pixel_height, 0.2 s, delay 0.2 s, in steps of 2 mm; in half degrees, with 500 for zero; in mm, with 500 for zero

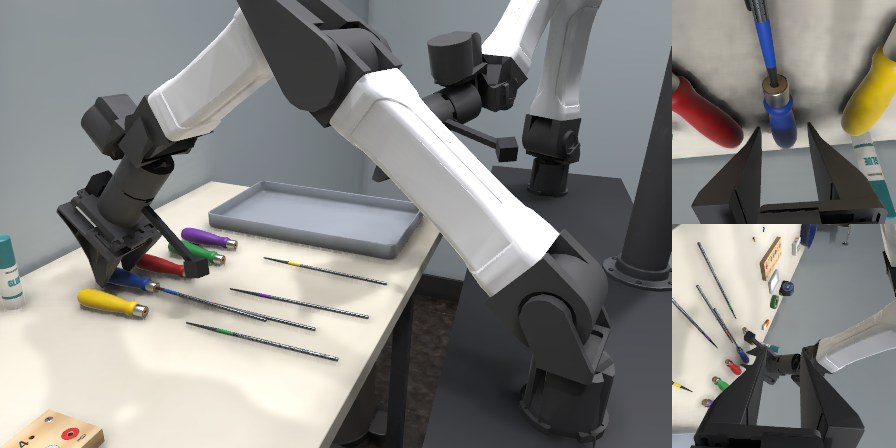R 56 186 638, -80 27 -53, -19 -96 -20, 34. L -302 360 675, -59 77 24, -39 0 -92, 46. Camera 1176, 1 39 92, 100 -1 0

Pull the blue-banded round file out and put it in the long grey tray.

R379162495500500500500 L114273407500500501500
